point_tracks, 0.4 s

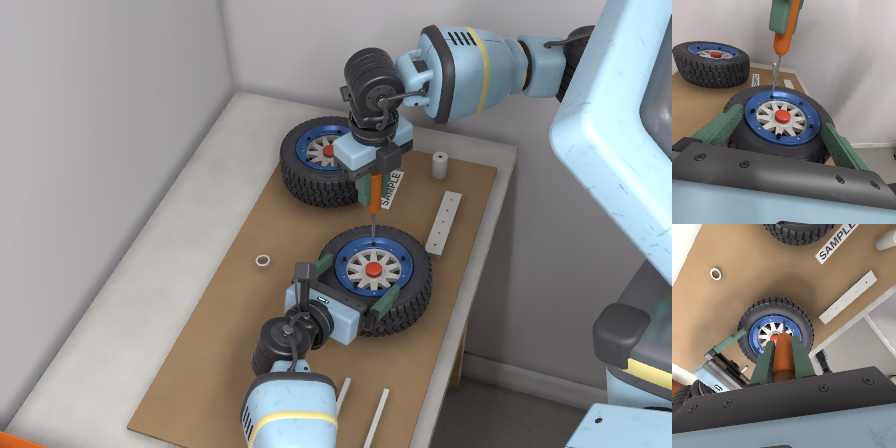R 56 -48 1241, 3 68 73, 80 -46 39, 22. L 35 83 1253, 53 -43 73, 84 38 -39, 110. Base. Camera 1078, -4 -68 -74
0: (372.7, 131.6, 1.153)
1: (361.2, 197.8, 1.233)
2: (382.8, 185.7, 1.249)
10: (315.1, 316.9, 1.165)
11: (394.7, 294.1, 1.228)
12: (322.7, 260.2, 1.278)
base: (0.000, 0.000, 0.000)

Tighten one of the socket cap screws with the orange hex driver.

0: (370.9, 134.6, 1.156)
1: (369.8, 198.9, 1.237)
2: (372.0, 189.7, 1.251)
10: (315.4, 318.1, 1.169)
11: (394.9, 296.1, 1.231)
12: (323.3, 262.3, 1.283)
